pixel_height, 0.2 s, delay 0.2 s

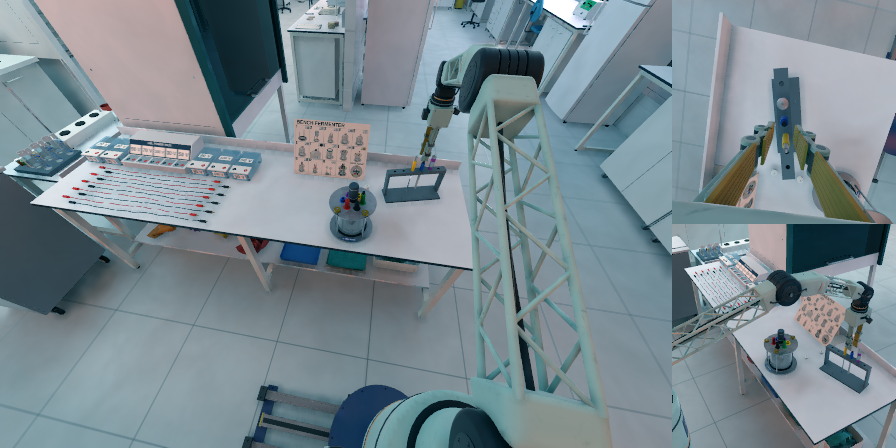R 422 688 993, 0 100 0, -11 0 -99, 39. Base. Camera 945, 0 78 63, 100 0 0

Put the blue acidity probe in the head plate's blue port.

R424153252 B500500500
